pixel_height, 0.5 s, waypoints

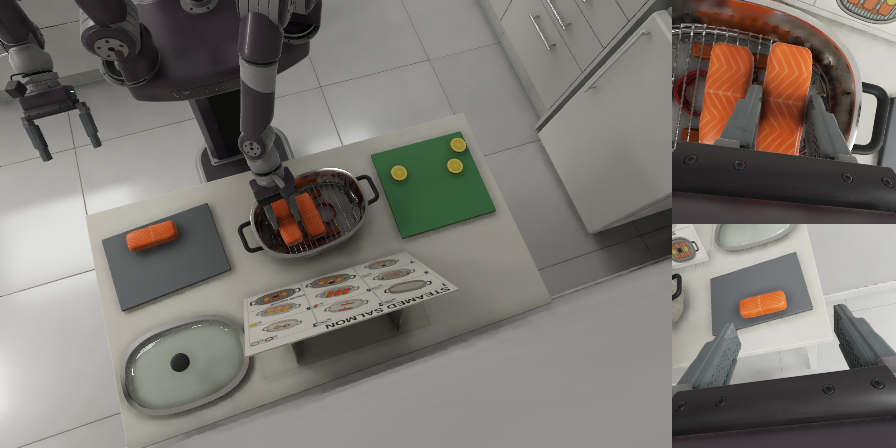R -508 907 460, 27 60 -75, -95 5 -31, 94. L -58 1044 360, 24 84 -48, -90 2 -43, 45. Base. Camera 1128, 6 95 32, 100 -6 0

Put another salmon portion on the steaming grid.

R070148221 L284221056500500500497 B500500500
